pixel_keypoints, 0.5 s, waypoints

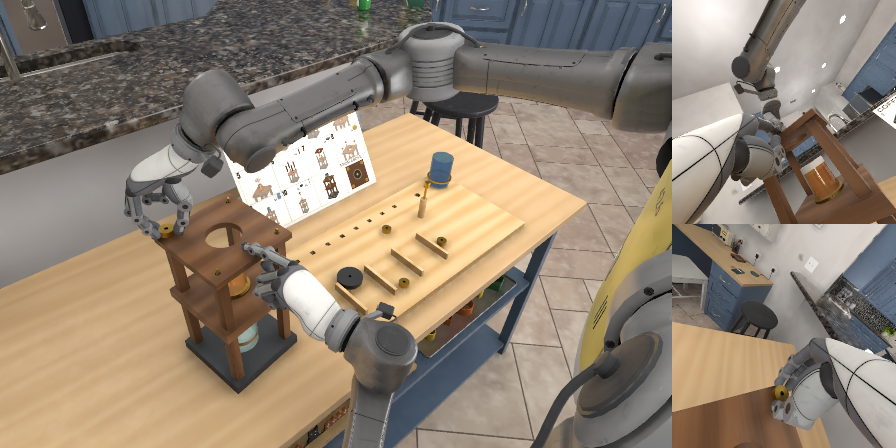R -273 6 771, -3 76 65, -100 3 -8, 20, tips 16 33 133, 26 67 135, 7 71 134, -11 44 71. L -121 101 777, -76 7 64, 40 83 39, 0, tips 27 -85 102, 31 -119 131, 5 -44 70, -11 -40 63. Base. Camera 836, 2 -76 -65

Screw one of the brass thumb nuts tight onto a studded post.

R314410500335507493326500506t504538483i496481492m499481492r500500497 L478596504428603504421588504t500500500i498521505m500500499r500500500 B500500500
